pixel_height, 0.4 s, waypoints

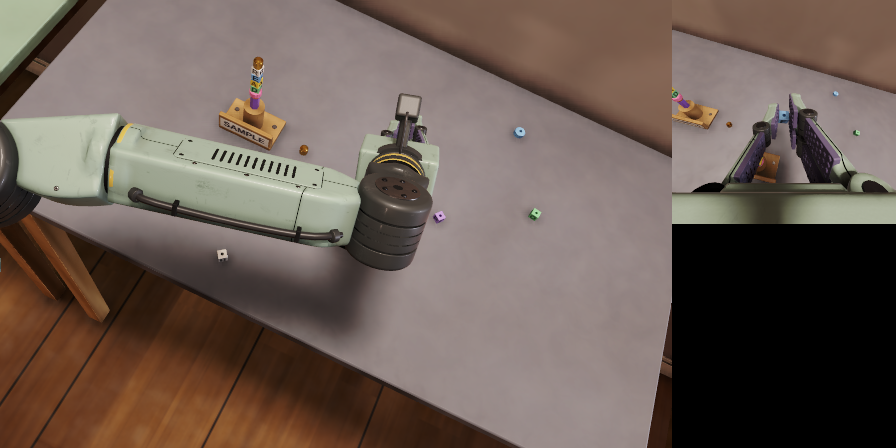R 196 622 425, 26 57 78, 97 -16 -20, 12. Camera 818, 16 89 42, 98 -17 0

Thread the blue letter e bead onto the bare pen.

R371159190500520500496
